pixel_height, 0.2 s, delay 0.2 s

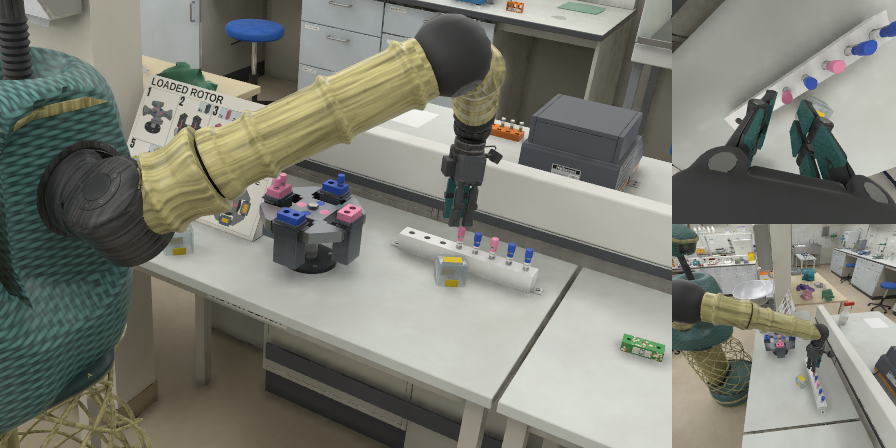R 317 755 1524, 0 100 0, 17 0 -98, 30. Base. Camera 881, 3 46 89, 100 -7 0

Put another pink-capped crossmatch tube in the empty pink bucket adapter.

R457215120 B500500500
